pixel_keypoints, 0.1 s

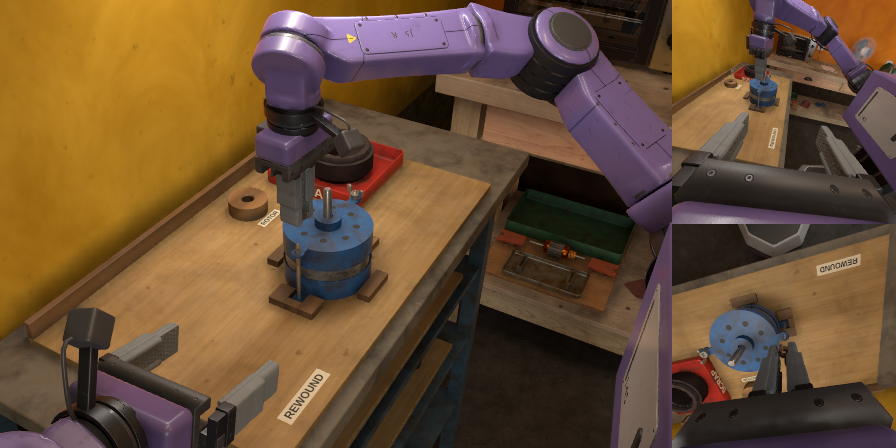R -50 -17 910, -1 81 58, -54 49 -69, 13. L -105 119 621, 44 -27 86, 89 26 -38, 94. Camera 682, 2 -81 -58

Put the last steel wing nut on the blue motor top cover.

R458365508465483503456495512 L282810500
